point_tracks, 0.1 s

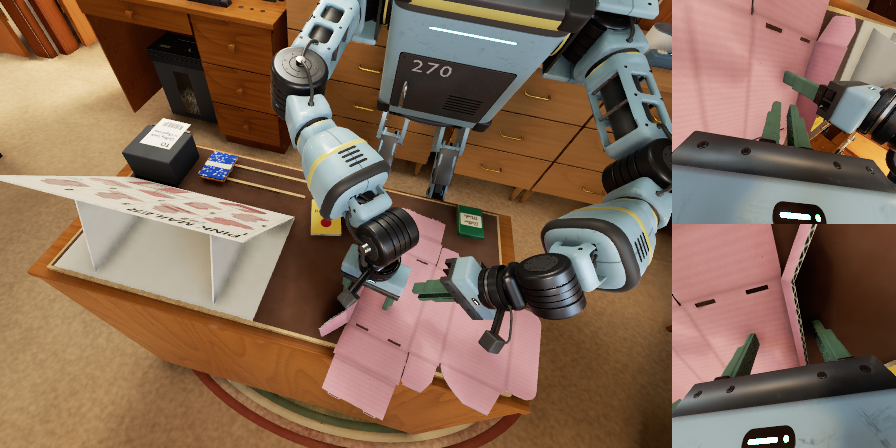R 62 141 645, -7 59 80, -90 -38 20, 74. L 161 126 600, -65 20 74, -63 -67 -38, 10. Base. Camera 625, 7 -58 -81
0: (376.0, 264.4, 0.548)
1: (387.9, 303.7, 0.635)
2: (344.5, 283.7, 0.654)
10: (485.5, 287.6, 0.512)
11: (417.2, 285.8, 0.594)
12: (425.9, 295.4, 0.606)
base: (0.000, 0.000, 0.000)

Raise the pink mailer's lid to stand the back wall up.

0: (375.6, 267.4, 0.557)
1: (387.0, 305.3, 0.644)
2: (344.1, 285.4, 0.663)
10: (520.3, 302.7, 0.478)
11: (442.8, 300.9, 0.566)
12: (466.1, 320.8, 0.581)
